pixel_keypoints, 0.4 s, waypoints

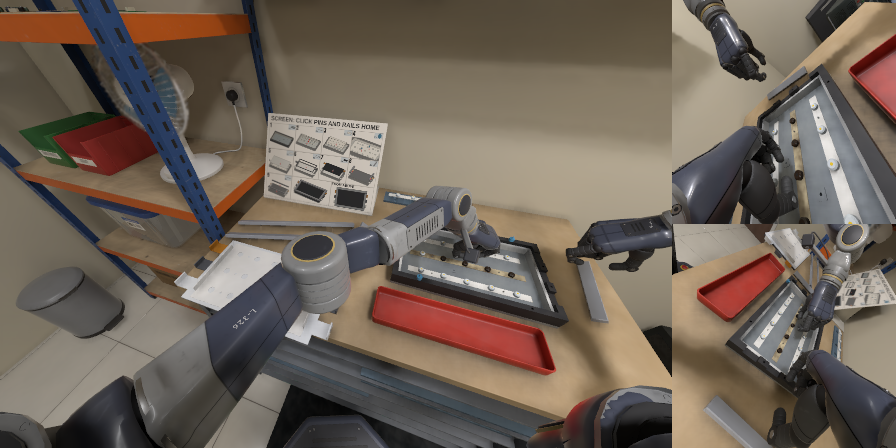R 571 95 497, 21 67 71, -91 -12 39, 25, tips 16 19 106, 16 75 108, 6 44 74, -10 40 66, -21 39 60. L 356 88 598, 9 59 80, -100 4 8, 10, tips 18 -29 107, 18 -65 107, 6 -43 74, -10 -40 66, -22 -39 59. Base. Camera 515, 0 -73 -68

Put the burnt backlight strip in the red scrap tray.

R792510498768565498741559499t500500500i500499500m499500500r500500500l500500500 L645521540622557532630556533t500500500i500500500m500500500r500500500l500500500 B500500500
